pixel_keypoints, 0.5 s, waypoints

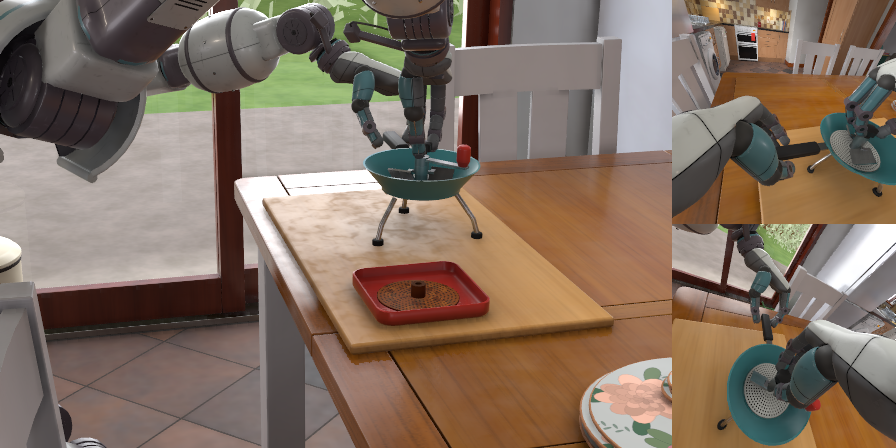R 132 -127 1730, 0 94 34, 32 -32 89, 21, tips 20 36 153, 34 76 154, 9 78 154. L 94 -149 1908, 14 95 -29, -97 7 -22, 30, tips 21 -33 153, 30 -83 155, 6 -83 154. Camera 1406, 1 -94 -34

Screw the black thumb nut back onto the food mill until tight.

R585265501580382505587376496t505522494i498491497m499490496 L543273501541369501566367500t500499500i500500500m500500500
